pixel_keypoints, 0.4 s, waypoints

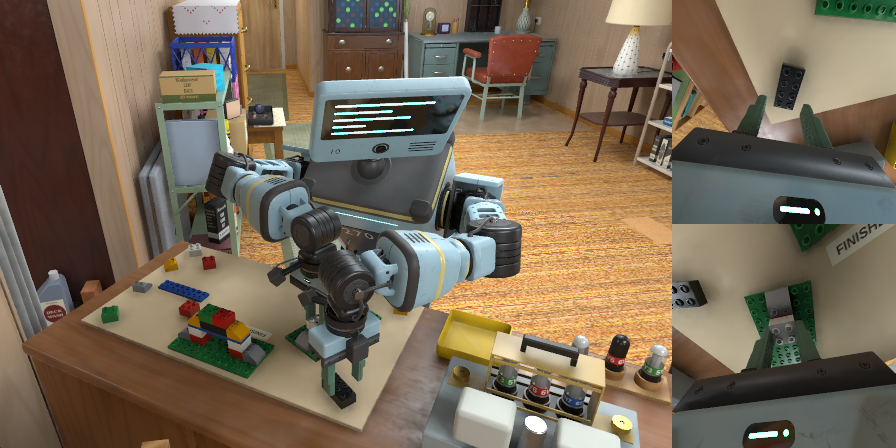R -37 194 983, 0 89 46, -70 -33 64, 30. L 13 267 838, -1 88 47, 82 -26 51, 48. Base. Camera 682, 0 -89 -46

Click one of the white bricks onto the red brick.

R480569500484647510478640490 L508648500 B500500500
